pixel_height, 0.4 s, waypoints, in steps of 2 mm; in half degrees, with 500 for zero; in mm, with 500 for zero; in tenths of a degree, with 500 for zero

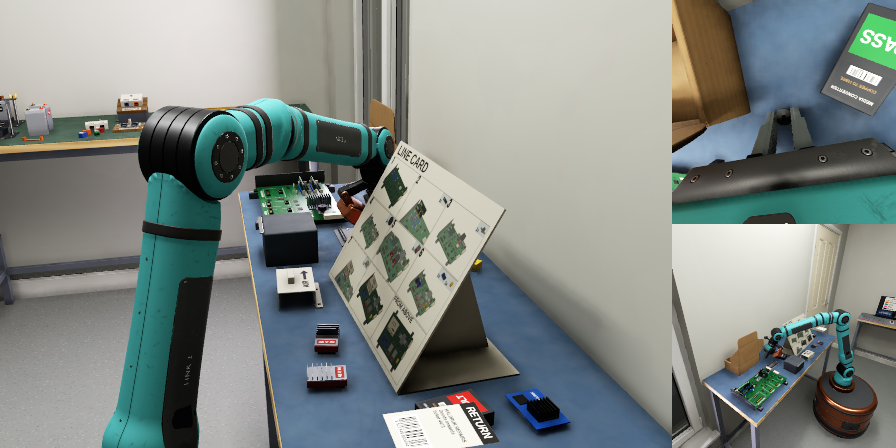R 124 541 1417, 27 92 27, 28 20 -94, 19. Base. Camera 1422, -1 35 94, 100 2 0

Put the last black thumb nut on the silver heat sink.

R356198479496506499481 B500500500
